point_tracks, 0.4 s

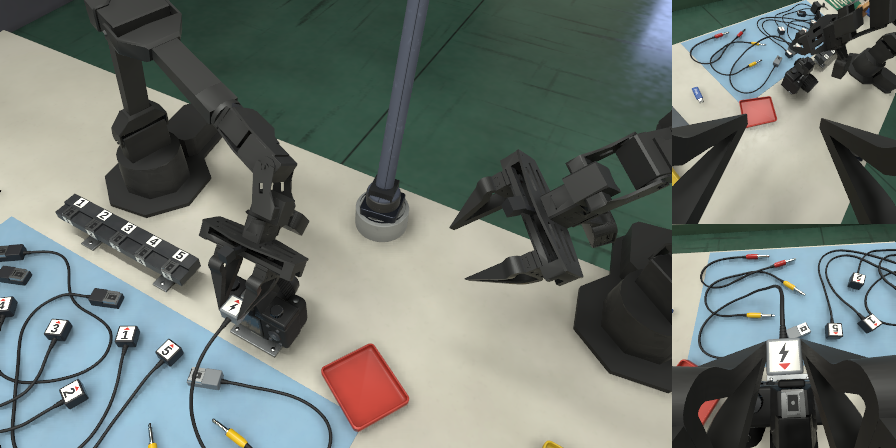R -141 113 734, -31 92 26, -86 -38 33, 29. L 156 30 624, -69 44 58, -16 -86 48, 66. Camera 1623, -1 -66 -75
0: (256.7, 225.5, 0.704)
1: (247.3, 312.9, 0.726)
2: (218.9, 297.5, 0.742)
10: (563.7, 201.0, 0.555)
11: (458.4, 217.4, 0.645)
12: (478.7, 282.6, 0.604)

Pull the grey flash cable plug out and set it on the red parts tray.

0: (276.1, 241.3, 0.678)
1: (265.9, 330.4, 0.703)
2: (238.6, 316.2, 0.716)
10: (563.7, 200.9, 0.555)
11: (458.4, 217.3, 0.645)
12: (478.7, 282.5, 0.604)
